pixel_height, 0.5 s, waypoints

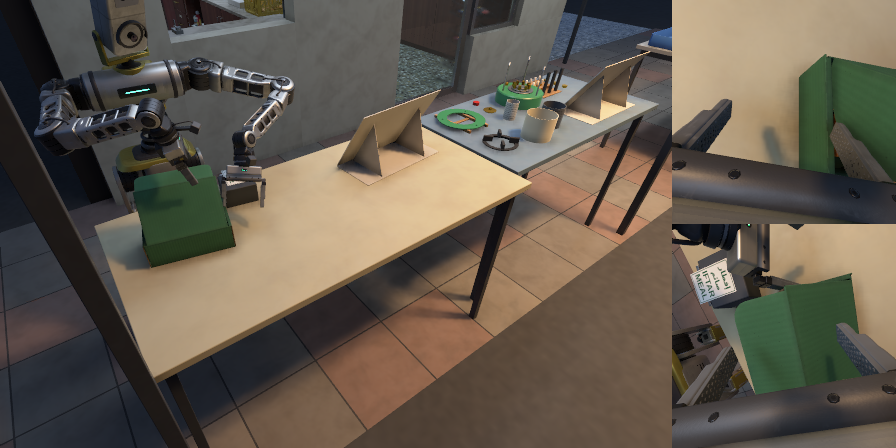R -437 627 1055, 18 94 29, 37 20 -91, 110. L -308 786 1095, -2 80 -60, -96 -18 -20, 109. Base. Camera 881, 0 62 78, 100 1 0

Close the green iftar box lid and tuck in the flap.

R189167254500500500500 L243206082500500500501 B500500500
